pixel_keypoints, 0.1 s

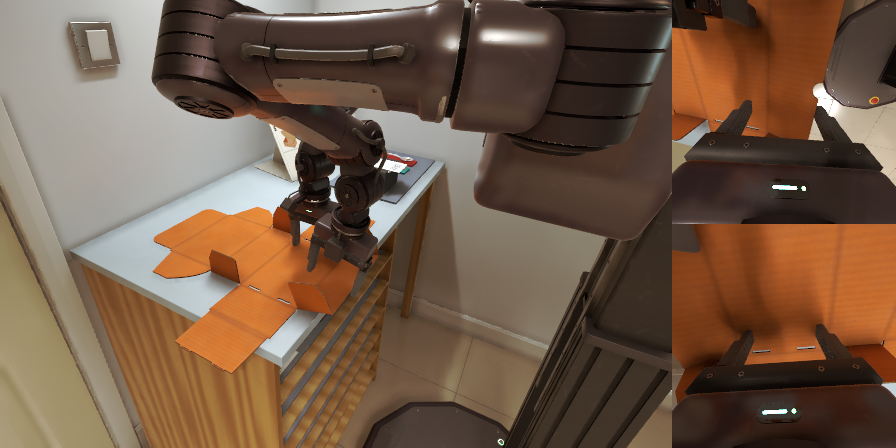R -51 53 884, -4 86 51, -87 -28 40, 90. L -6 105 745, -22 79 58, 85 44 -29, 91. Base. Camera 513, 4 -86 -51

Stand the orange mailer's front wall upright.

R478470506498548506458527505 L501484491510576494466538491 B500500500
